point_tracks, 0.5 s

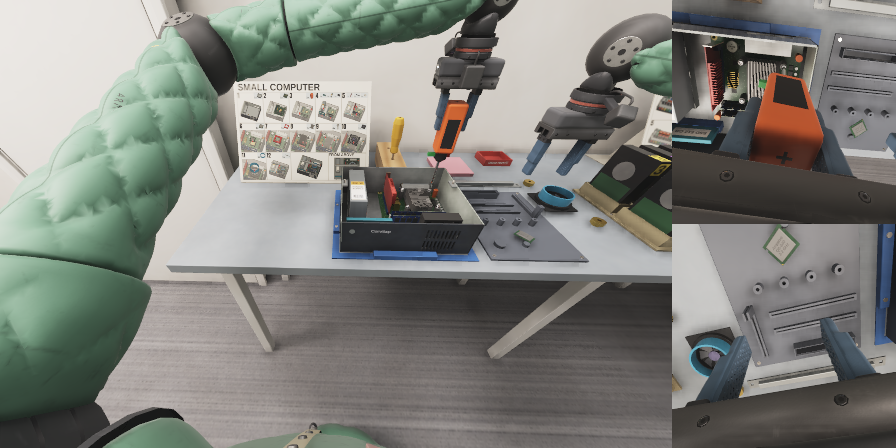R 468 -123 498, 0 75 66, -100 -2 3, 66. L 258 -225 506, 1 75 66, 99 9 -12, 42. Base. Camera 394, -1 -75 -67
0: (585.1, 109.1, 0.419)
1: (565.2, 167.9, 0.497)
2: (525.6, 167.4, 0.499)
10: (469.9, 57.5, 0.426)
11: (463.8, 123.8, 0.502)
12: (435.0, 122.8, 0.509)
base: (0.000, 0.000, 0.000)

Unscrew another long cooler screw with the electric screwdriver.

0: (585.8, 108.8, 0.417)
1: (565.7, 167.8, 0.496)
2: (526.0, 167.3, 0.498)
10: (459.4, 48.8, 0.385)
11: (451.9, 122.5, 0.461)
12: (426.0, 121.6, 0.467)
